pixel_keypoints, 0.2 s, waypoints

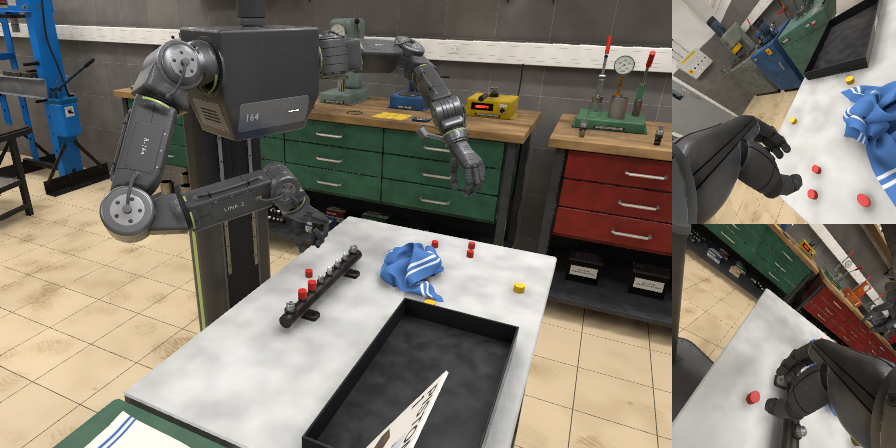R -63 48 1198, -1 92 39, 67 -28 69, 31, tips 13 18 105, 20 61 105, 5 61 106, -8 34 55, -18 32 50. L 314 -87 1294, -1 92 39, -48 -35 81, 30, tips 13 -18 104, 18 -61 105, 4 -61 105, -10 -61 102, -23 -62 92. Base. Camera 603, 1 -92 -40

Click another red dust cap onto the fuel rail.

R472466508465542510479533505t500500500i500500500m500499500r500500499l500500500 L628377500t500500500i500499500r500500500 B500500500
